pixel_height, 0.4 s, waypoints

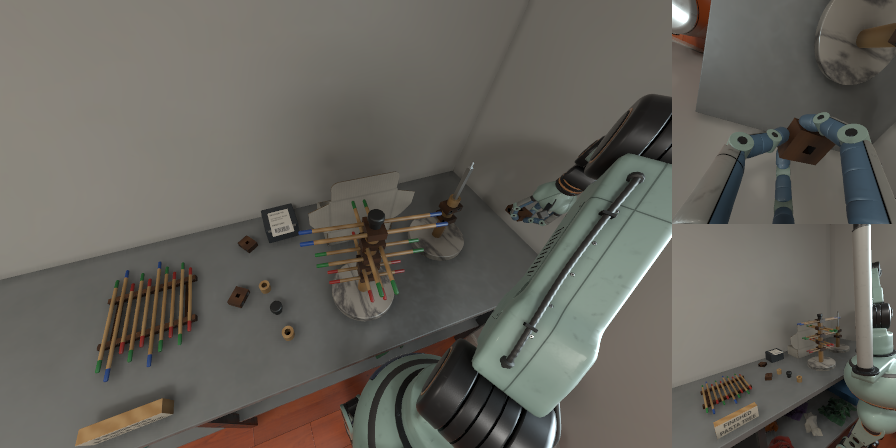R 587 578 501, -4 99 15, -24 -15 96, 23, tips 0 -2 144, 26 13 146, -25 13 146. Base. Head -22 50. Camera 766, 0 77 64, 100 0 0

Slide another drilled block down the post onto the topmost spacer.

R520182311506491503485t500511493i471490485m529490485 B500500500
